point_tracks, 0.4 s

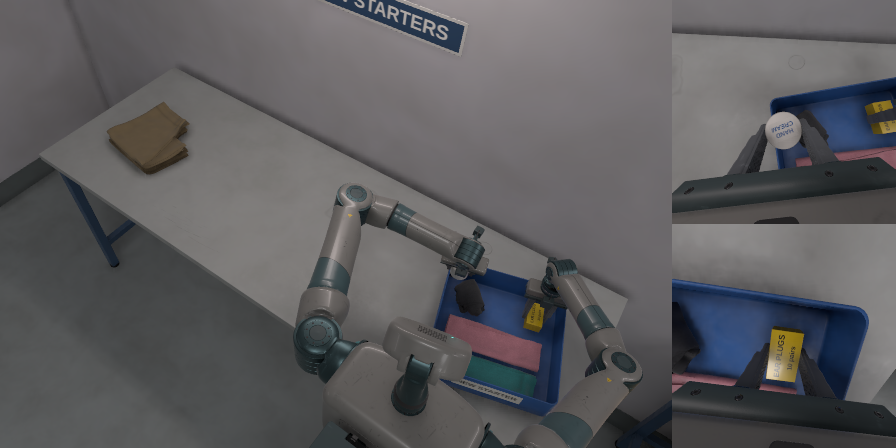R 645 301 1739, -2 63 78, 94 27 -20, 49. L 393 141 1686, 14 24 96, 93 29 -21, 57. Base. Camera 1565, 2 -63 -78
0: (545.2, 296.2, 1.646)
1: (522.6, 312.2, 1.746)
2: (544.0, 318.7, 1.732)
10: (462.8, 261.2, 1.570)
11: (471.4, 271.4, 1.678)
12: (447.5, 263.9, 1.694)
base: (0.000, 0.000, 0.000)

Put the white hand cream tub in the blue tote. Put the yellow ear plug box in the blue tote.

0: (544.5, 296.9, 1.650)
1: (522.7, 313.0, 1.750)
2: (542.6, 319.1, 1.737)
10: (462.9, 261.2, 1.570)
11: (470.7, 271.2, 1.678)
12: (448.3, 264.2, 1.693)
